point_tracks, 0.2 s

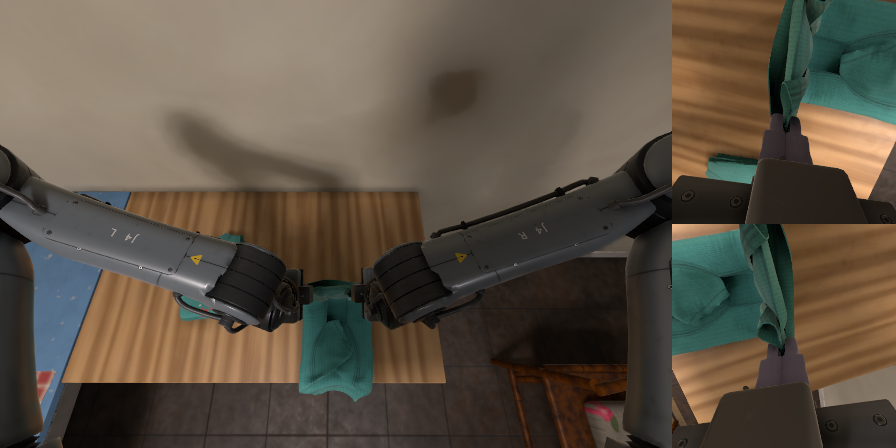R 64 148 589, -14 17 98, 0 -98 17, 4. L -78 150 587, 14 17 97, 0 98 -17, 4. Base. Head 0 66. Camera 816, 0 -41 -91
0: (379.3, 293.0, 0.472)
1: (363.3, 293.8, 0.587)
2: (363.1, 282.9, 0.591)
10: (282.5, 294.9, 0.470)
11: (300.3, 295.3, 0.585)
12: (300.5, 284.2, 0.590)
base: (0.000, 0.000, 0.000)
head: (0.000, 1.150)

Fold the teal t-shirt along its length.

0: (378.9, 286.9, 0.476)
1: (363.0, 287.8, 0.592)
2: (362.9, 278.7, 0.595)
10: (282.7, 288.4, 0.475)
11: (300.4, 289.0, 0.590)
12: (300.5, 280.0, 0.594)
base: (-0.009, 0.000, 0.000)
